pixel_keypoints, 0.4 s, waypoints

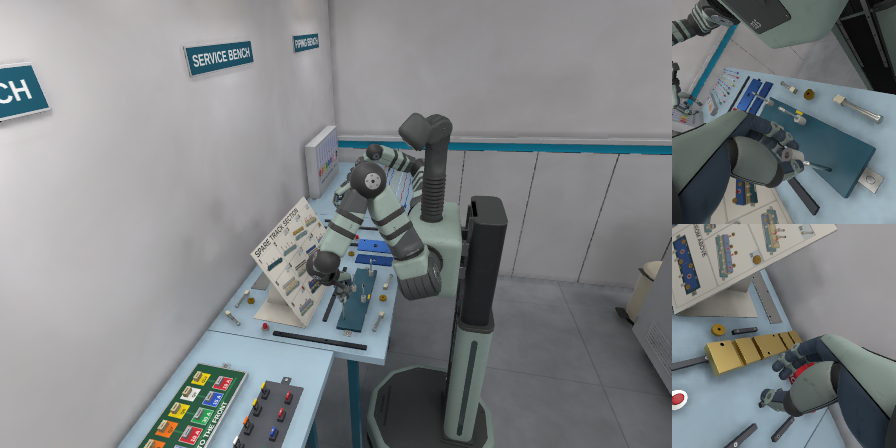R 32 -76 1583, 6 88 47, -98 14 -15, 22, tips 13 22 105, 20 57 105, 6 56 105, -8 34 55. L 23 227 1122, 6 88 48, -50 44 -75, 8, tips 13 -29 104, 21 -49 105, 5 -50 105, -9 -36 47. Base. Camera 842, -6 -88 -48

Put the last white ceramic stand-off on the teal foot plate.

R505435500512472501501474499t500500500i500501500m500500499r500500500 L504565503504614506508609500t502487496i498507498m500505498r500500501 B500500500
